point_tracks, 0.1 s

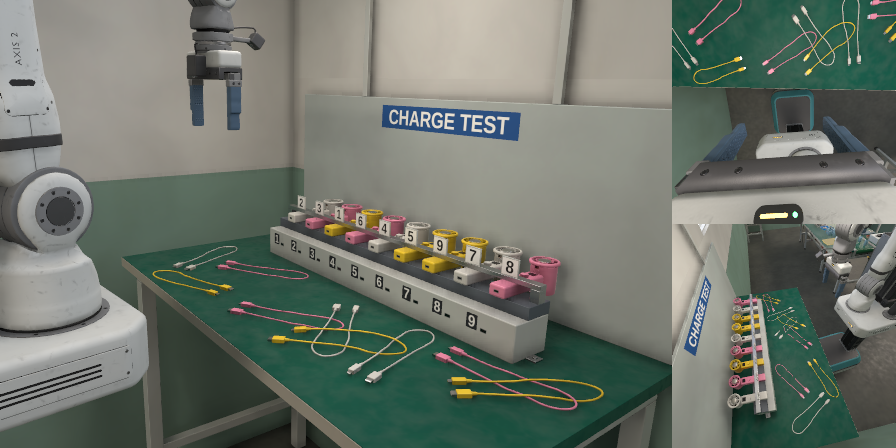R -219 -186 1025, -2 97 23, 68 19 -71, 110. Base. Camera 472, 2 -97 -23
0: (212.3, 51.1, 0.997)
1: (195.8, 118.2, 1.071)
2: (234.0, 122.4, 0.979)
base: (0.000, 0.000, 0.000)

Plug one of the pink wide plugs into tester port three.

0: (212.1, 51.3, 0.997)
1: (195.6, 118.4, 1.071)
2: (233.8, 122.6, 0.979)
base: (0.030, -0.002, 0.052)
